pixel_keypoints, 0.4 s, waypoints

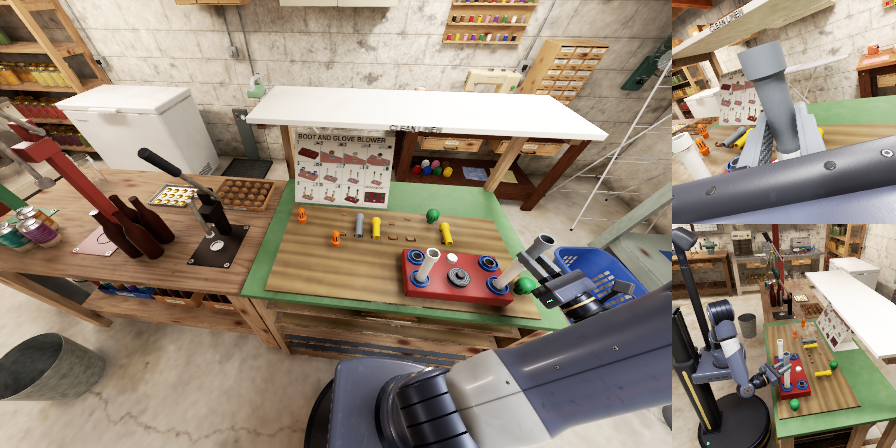R 489 78 576, -34 -74 57, 94 -25 24, 25. Base. Camera 703, 0 -68 -73

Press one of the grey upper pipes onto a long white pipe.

R734609500681549498698539504 B500500500
